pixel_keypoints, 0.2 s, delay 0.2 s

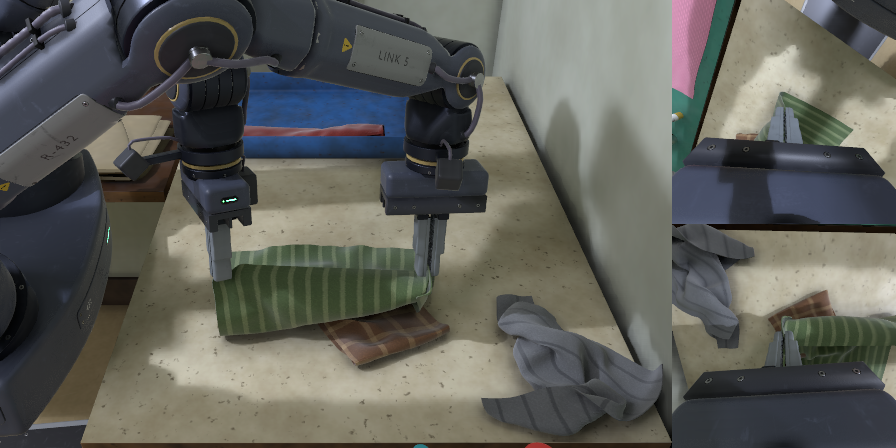R 106 46 807, -1 91 42, -99 3 -10, 3. L -133 50 800, 0 90 43, -43 -39 81, 2. Base. Camera 611, 0 -81 -59

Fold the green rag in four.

R593395546596543523581543524 L382401549383545527389555522
